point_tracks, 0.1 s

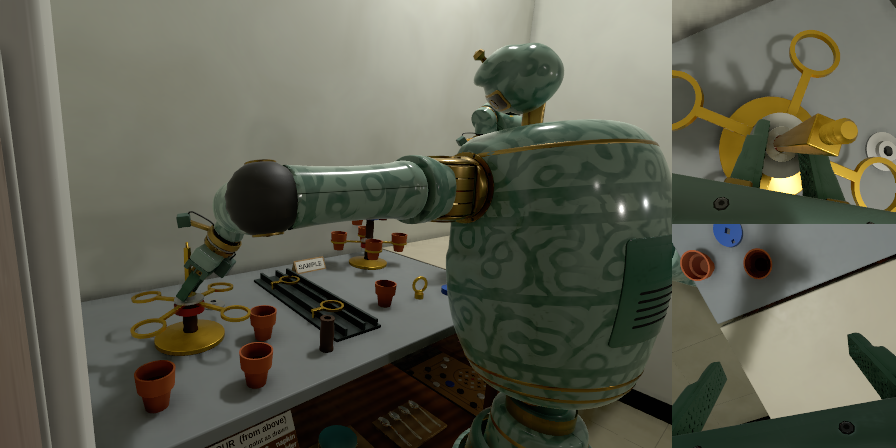R 463 -129 1199, -4 98 20, -49 -20 85, 110. L -308 139 770, -60 77 23, 11 -21 97, 27. Base. Camera 408, 4 -98 -20
0: (482.6, 145.3, 1.175)
1: (495.3, 185.4, 1.144)
2: (462.2, 181.0, 1.254)
10: (217.3, 246.3, 0.743)
11: (192.3, 285.5, 0.793)
12: (181.2, 294.2, 0.747)
base: (0.000, 0.000, 0.000)

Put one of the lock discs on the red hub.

0: (482.3, 145.3, 1.175)
1: (495.0, 185.4, 1.145)
2: (462.0, 181.1, 1.255)
10: (216.5, 246.5, 0.744)
11: (193.9, 284.4, 0.803)
12: (178.7, 296.2, 0.741)
